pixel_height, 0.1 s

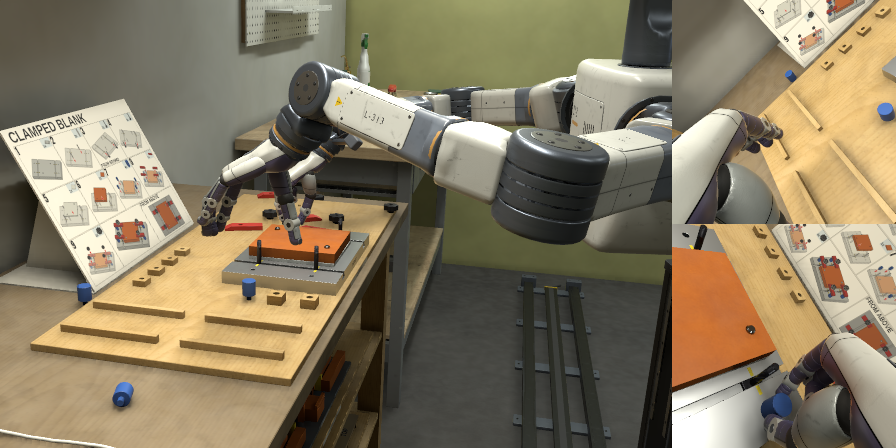R -75 438 1492, -2 100 -2, -92 -2 -39, 7, tips 15 31 124, 16 62 125, 6 45 63, -10 43 56, -22 41 51. L -102 317 1019, -1 100 0, 93 1 -37, 96, tips 15 13 123, 21 -106 124, 4 -107 125, -13 -107 122, -28 -105 102. Base. Camera 494, 1 29 96, 100 -3 0

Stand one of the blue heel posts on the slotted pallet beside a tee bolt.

R292219055500500500493t501515495i502484495m500500500r500500500l501499501 L254230177t500500500i500500500m500501500r500500500l500501500
